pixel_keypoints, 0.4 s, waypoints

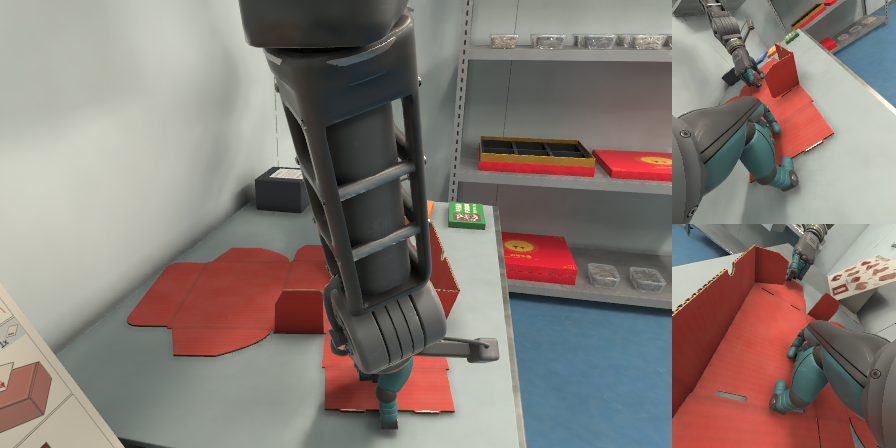R 47 89 889, 1 94 35, -27 34 -90, 25, tips 17 19 106, 16 74 107, 6 44 74, -10 40 66. L 58 197 592, 0 89 46, -3 46 -89, 26, tips 16 -19 106, 16 -76 108, 6 -44 75, -10 -40 66. Base. Camera 1254, 0 -94 -35

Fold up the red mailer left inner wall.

R528490507530577511524597506t503499502i498509506m500500500r500500501 L555632509552786502548737509t500501501i500501500m500500499r500500501 B500500500
